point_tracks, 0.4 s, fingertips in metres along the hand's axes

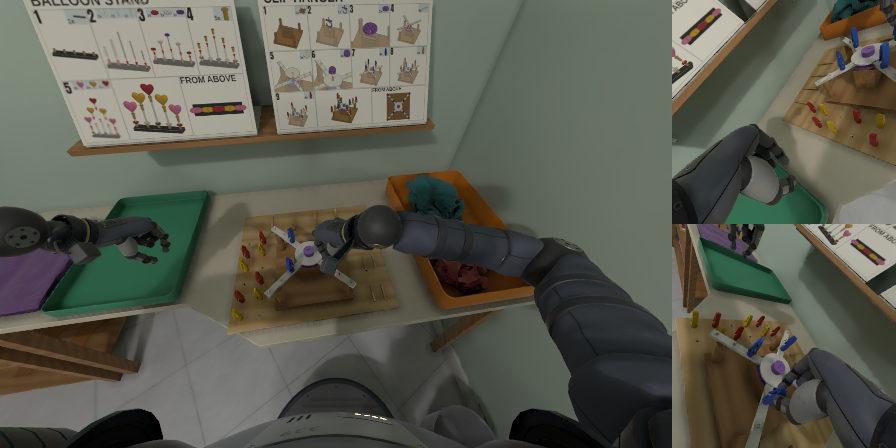R -22 80 561, -4 64 77, -73 -55 41, 0, tips 15 37 124, 16 58 125, 6 45 63, -10 43 56, -22 42 51. L -421 70 532, 0 66 76, -37 70 -61, 8, tips 15 -31 124, 16 -63 126, 6 -44 74, -10 -40 66, -22 -39 60. Base. Head 0 49. Camera 636, 0 -66 -75
0: (326.9, 224.6, 0.468)
1: (329.1, 257.3, 0.557)
2: (323.4, 252.4, 0.565)
3 thumb: (0.015, 0.037, 0.124)
4 index: (0.016, 0.058, 0.125)
5 middle: (0.006, 0.045, 0.063)
6 ring: (-0.010, 0.043, 0.056)
7 little: (-0.022, 0.042, 0.051)
10: (121.1, 218.5, 0.441)
11: (152.5, 257.0, 0.523)
12: (162.4, 247.9, 0.540)
13 thumb: (0.015, -0.031, 0.124)
14 index: (0.016, -0.063, 0.126)
15 middle: (0.006, -0.044, 0.074)
16 ring: (-0.010, -0.040, 0.066)
17 little: (-0.022, -0.039, 0.060)
base: (0.000, 0.000, 0.000)
head: (0.000, 0.853)

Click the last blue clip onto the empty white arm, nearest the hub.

0: (326.6, 223.6, 0.468)
1: (329.3, 256.8, 0.555)
2: (323.6, 252.0, 0.564)
3 thumb: (0.016, 0.050, 0.119)
4 index: (0.018, 0.045, 0.120)
5 middle: (0.006, 0.044, 0.063)
7 little: (-0.022, 0.042, 0.050)
10: (121.5, 218.0, 0.442)
11: (152.7, 256.6, 0.524)
12: (162.6, 247.5, 0.541)
17 little: (-0.021, -0.039, 0.060)
